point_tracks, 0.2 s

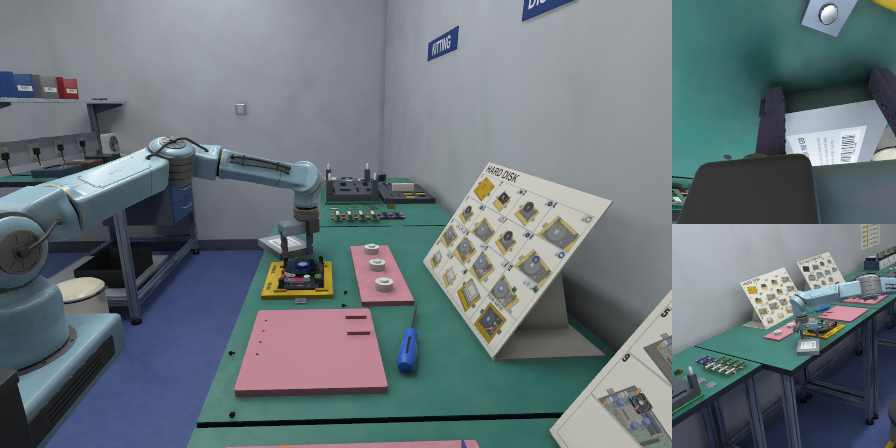R -79 69 1095, 0 96 29, -84 16 -52, 62. Base. Camera 1219, 0 -96 -29
0: (305.4, 206.0, 1.060)
1: (319.2, 245.4, 1.116)
2: (293.1, 251.0, 1.074)
base: (0.000, 0.000, 0.000)

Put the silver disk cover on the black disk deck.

0: (296.0, 205.2, 1.069)
1: (311.1, 245.0, 1.119)
2: (283.1, 249.0, 1.088)
